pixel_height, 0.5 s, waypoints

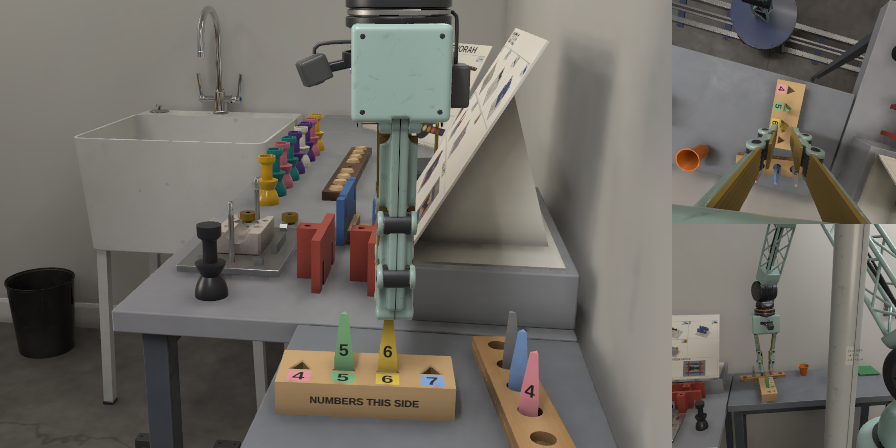R 56 257 672, 1 100 0, 2 0 100, 26. Camera 375, 0 28 96, 100 -1 0

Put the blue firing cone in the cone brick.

R490269137500433501500
